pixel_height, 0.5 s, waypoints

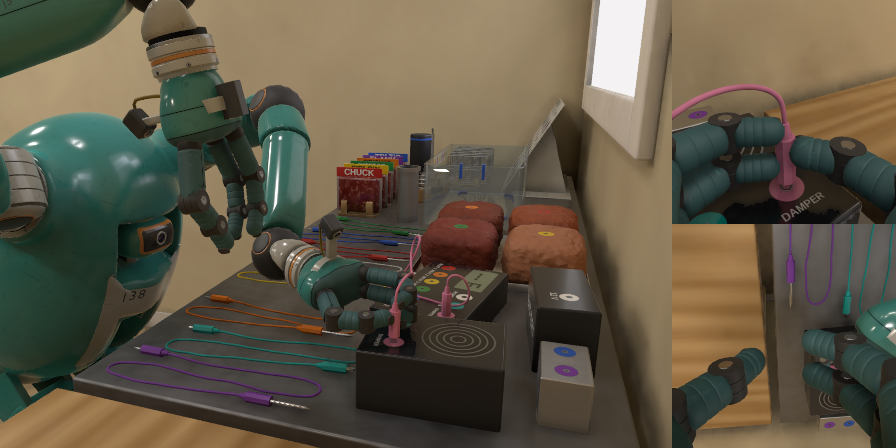R -101 141 517, 22 98 -1, 31 -6 95, 22, tips 0 -20 146, 12 19 147, -12 19 147. L 63 247 539, 62 5 -78, -79 7 -61, 3, tips 0 12 129, 12 -8 130, -12 -9 131. Base. Camera 346, 0 26 97, 100 1 0

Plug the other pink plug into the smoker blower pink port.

R232228205500500500499t500500500i500500500m500500500 L397329086501500501497t500481485i500515490m500518489 B500500500
